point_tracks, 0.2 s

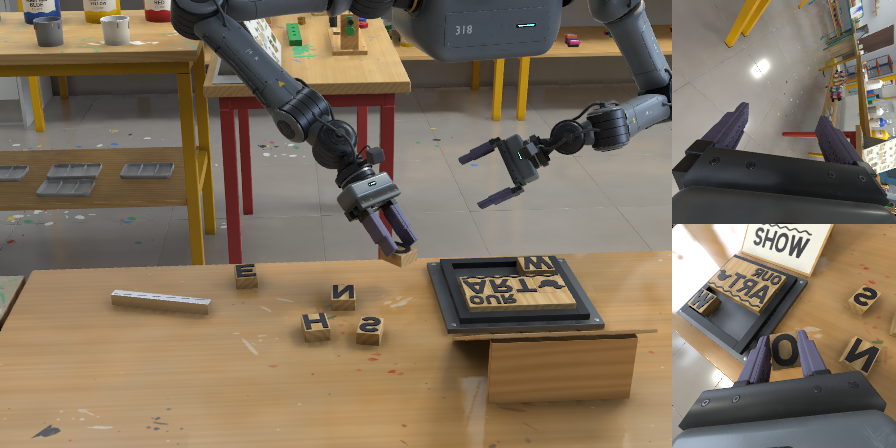R 107 32 1590, 52 82 -22, -72 29 -63, 39. L 289 -89 1945, -86 42 28, -34 -89 29, 94. Base. Camera 760, -1 -91 -41
0: (360.3, 184.5, 1.616)
1: (409.4, 236.7, 1.608)
2: (386.0, 247.1, 1.571)
10: (527.0, 155.1, 1.912)
11: (463.5, 156.4, 1.962)
12: (484.4, 204.7, 1.929)
base: (0.000, 0.000, 0.000)

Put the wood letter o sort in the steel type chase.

0: (393.6, 179.1, 1.621)
1: (439.6, 232.6, 1.602)
2: (419.6, 240.4, 1.574)
10: (527.9, 155.1, 1.912)
11: (464.4, 156.6, 1.962)
12: (485.4, 204.8, 1.929)
